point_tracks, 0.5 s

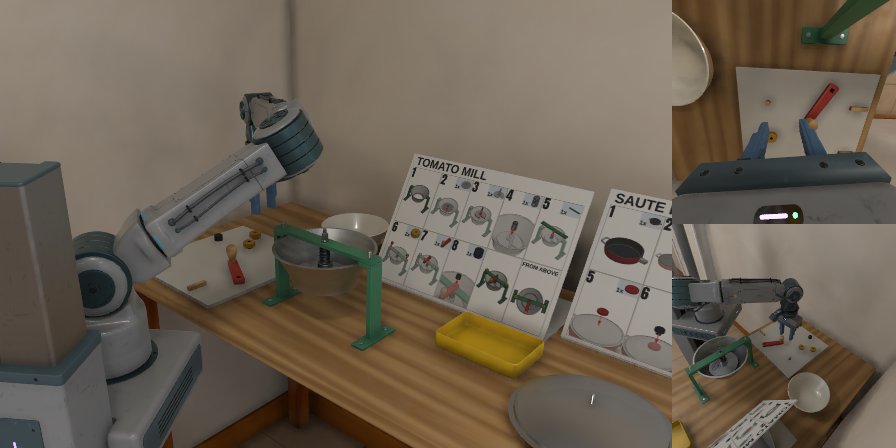R -167 -42 1511, 1 94 35, -58 29 -76, 43. Camera 656, 0 -93 -36
0: (260.2, 154.1, 1.469)
1: (271.5, 201.1, 1.535)
2: (253.4, 208.3, 1.487)

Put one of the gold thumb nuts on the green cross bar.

0: (245.5, 177.2, 1.572)
1: (256.2, 219.9, 1.640)
2: (239.8, 227.7, 1.591)
